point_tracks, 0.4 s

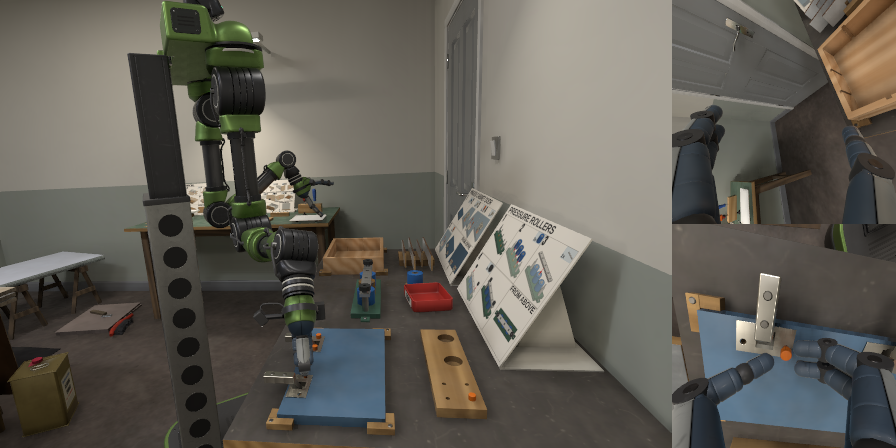R -60 279 697, 5 98 19, -13 -18 97, 19, tips 0 -18 129, 12 17 131, -12 17 131. L -49 -111 1582, 79 38 49, -26 92 -29, 126, tips 0 75 145, 12 -74 147, -12 -74 147. Base. Camera 443, -5 -98 -20
0: (299.0, 310.3, 0.674)
1: (304.1, 374.8, 0.678)
2: (303.1, 363.2, 0.716)
3: (0.000, -0.018, 0.129)
4: (0.012, 0.017, 0.131)
5: (-0.012, 0.017, 0.131)
10: (300.8, 185.6, 1.524)
11: (319.2, 212.8, 1.561)
12: (328.3, 182.6, 1.604)
13: (0.000, 0.075, 0.145)
14: (0.012, -0.074, 0.147)
15: (-0.012, -0.074, 0.147)
base: (0.000, 0.000, 0.000)

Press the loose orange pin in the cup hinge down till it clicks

0: (298.7, 307.8, 0.677)
1: (303.7, 372.0, 0.681)
2: (302.7, 360.6, 0.718)
3: (0.000, -0.019, 0.129)
4: (0.012, 0.017, 0.130)
